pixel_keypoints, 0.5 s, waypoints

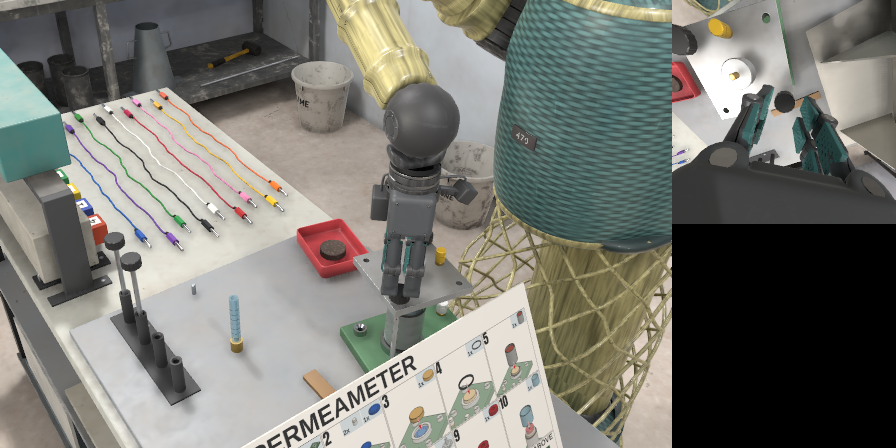R 88 66 932, -5 81 59, -7 59 -81, 38. Base. Camera 840, 4 -81 -59

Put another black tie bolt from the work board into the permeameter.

R509376462493476465516517464 B500500500
